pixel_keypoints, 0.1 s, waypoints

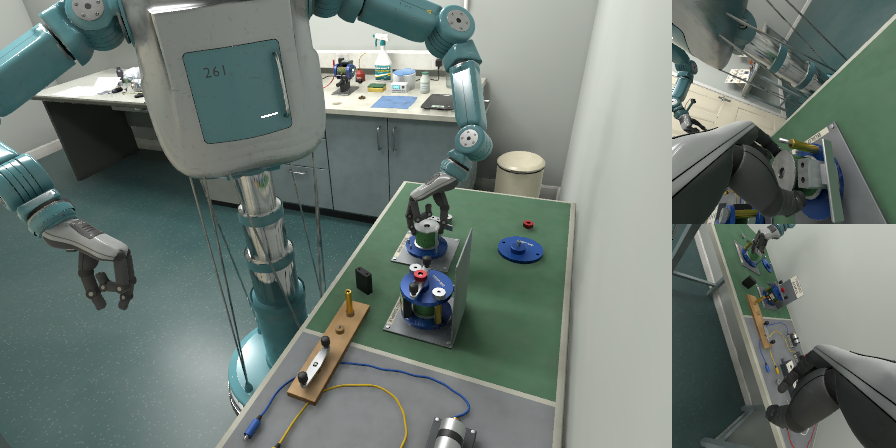R -356 122 705, 5 98 22, 99 -3 -13, 12, tips 15 28 124, 15 65 126, 7 44 74. L 216 12 1053, 7 97 23, 100 -5 -6, 29, tips 14 -17 124, 14 -77 125, 7 -45 63. Base. Camera 656, -9 -84 -53

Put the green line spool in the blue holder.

R264504500267613501286613501t500500500i500500500m500500498 L588433503597507502582508501t500497500i501504500m500500500 B500500500
